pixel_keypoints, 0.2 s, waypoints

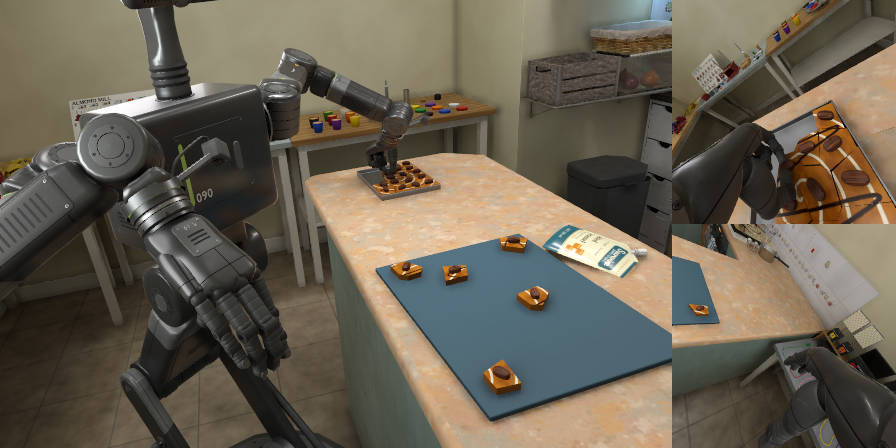R -104 118 548, 10 90 42, 79 18 -59, 96, tips 15 -12 123, 21 106 124, 4 106 125, -13 107 122, -28 104 102. L 154 -150 1554, 10 90 42, 47 33 -82, 3, tips 18 -33 107, 19 -57 109, 6 -45 63, -10 -43 56, -22 -42 51. Base. Camera 1458, -10 -90 -42

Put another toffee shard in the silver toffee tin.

R381513500 L547368500552427498546423502t500503500i500497500r500500500l501501501 B500500500
